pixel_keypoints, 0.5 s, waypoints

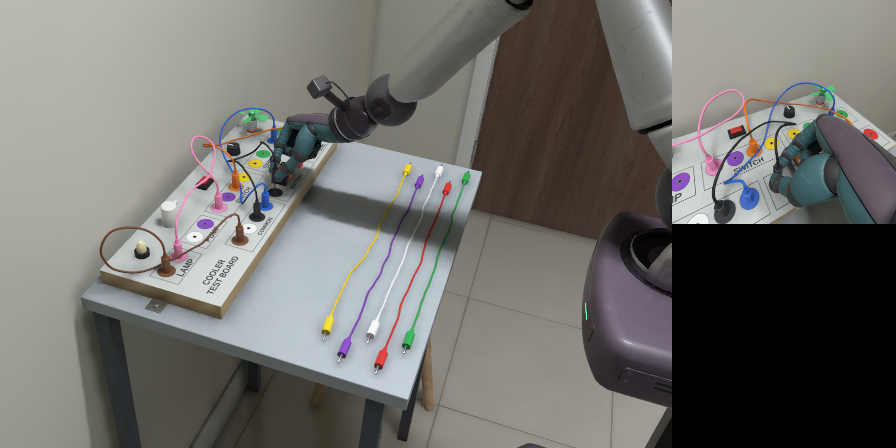R -95 -89 1158, -56 78 29, -44 -57 69, 1, tips 15 36 124, 16 58 125, 7 45 65, -10 43 57, -21 41 52. Base. Camera 1534, 7 -79 -61

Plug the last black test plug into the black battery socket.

R482336502444429505440421502t501508498i501492497m500500499r500500500l500500500 B499500500
